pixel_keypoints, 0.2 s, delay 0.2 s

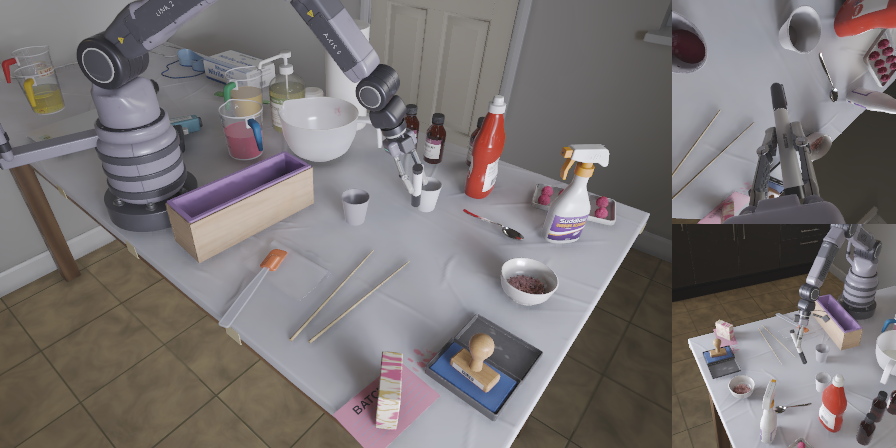R 151 -83 899, 40 73 55, 84 -53 9, 17. Camera 633, 0 -79 -61

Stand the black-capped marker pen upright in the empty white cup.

R562324550579411530586402534
